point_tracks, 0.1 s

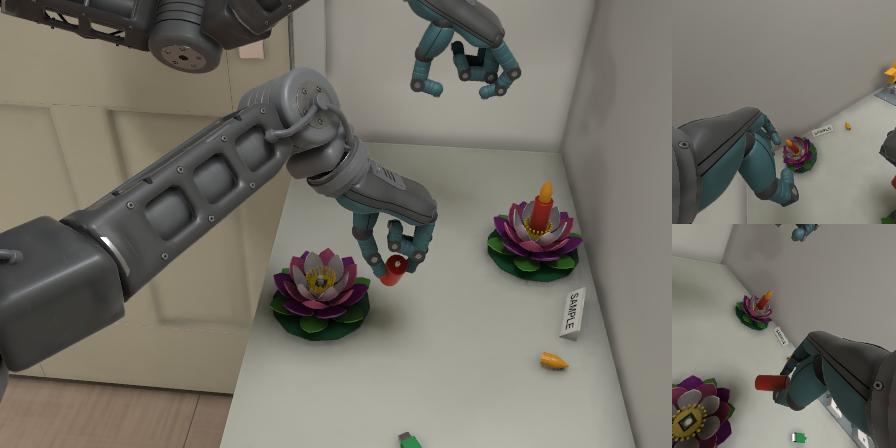R 65 44 761, 4 84 54, 99 -12 11, 9, tips 15 30 124, 16 63 125, 7 45 63, -10 43 56. L 143 -144 800, -1 80 60, -99 -7 8, 25, tips 16 -19 107, 16 -75 107, 6 -43 74, -10 -40 66. Base. Camera 647, 0 -77 -64
0: (395.2, 166.6, 0.696)
1: (381.6, 264.7, 0.759)
2: (407.1, 261.5, 0.763)
3: (0.015, 0.030, 0.124)
4: (0.016, 0.063, 0.125)
5: (0.007, 0.045, 0.063)
6: (-0.010, 0.043, 0.056)
10: (471.4, -5.1, 0.729)
11: (439.1, 97.5, 0.802)
12: (478.2, 99.5, 0.799)
13: (0.016, -0.019, 0.107)
14: (0.016, -0.075, 0.107)
15: (0.006, -0.043, 0.074)
16: (-0.010, -0.040, 0.066)
base: (0.000, 0.000, 0.000)

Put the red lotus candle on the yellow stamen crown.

0: (346.3, 140.7, 0.737)
1: (352.5, 246.5, 0.775)
2: (369.0, 242.2, 0.780)
3: (0.017, 0.049, 0.118)
4: (0.018, 0.045, 0.119)
10: (471.4, -5.2, 0.729)
11: (439.2, 97.4, 0.802)
12: (478.4, 99.4, 0.799)
13: (0.016, -0.020, 0.107)
15: (0.006, -0.044, 0.074)
16: (-0.010, -0.040, 0.065)
